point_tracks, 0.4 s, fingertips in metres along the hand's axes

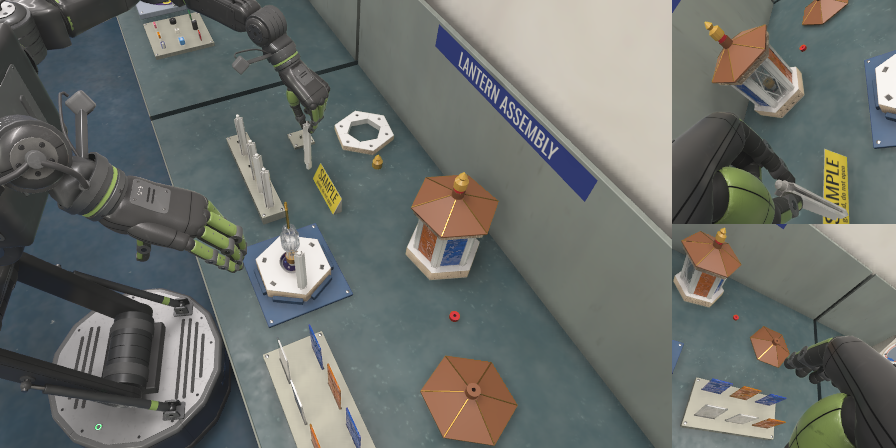R -183 32 642, 0 61 80, 100 -8 6, 96, tips 15 -12 123, 21 106 124, 4 106 125, -13 107 122, -28 104 102. L -63 -216 1126, 1 62 79, -79 -47 38, 0, tips 15 -38 124, 16 -57 125, 7 -45 63, -10 -42 56, -22 -42 51. Base. Camera 1731, 0 -61 -80
0: (163.6, 185.4, 0.546)
1: (142.2, 252.5, 0.638)
2: (235.6, 245.0, 0.645)
3 thumb: (0.015, -0.012, 0.123)
4 index: (0.021, 0.106, 0.124)
5 middle: (0.004, 0.106, 0.125)
6 ring: (-0.013, 0.107, 0.122)
7 little: (-0.028, 0.104, 0.102)
10: (303.1, 79.5, 1.032)
11: (303.1, 123.2, 1.130)
12: (310.1, 126.9, 1.123)
13 thumb: (0.015, -0.038, 0.124)
14 index: (0.016, -0.057, 0.125)
15 middle: (0.007, -0.045, 0.063)
16 ring: (-0.010, -0.042, 0.056)
17 little: (-0.022, -0.042, 0.051)
base: (0.000, 0.000, 0.000)

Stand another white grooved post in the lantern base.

0: (163.7, 185.6, 0.546)
1: (142.3, 252.6, 0.638)
2: (235.7, 245.1, 0.645)
10: (307.2, 108.7, 0.961)
11: (306.6, 153.0, 1.059)
12: (315.3, 156.1, 1.053)
13 thumb: (0.017, -0.054, 0.118)
14 index: (0.019, -0.041, 0.119)
16 ring: (-0.010, -0.043, 0.056)
17 little: (-0.021, -0.042, 0.051)
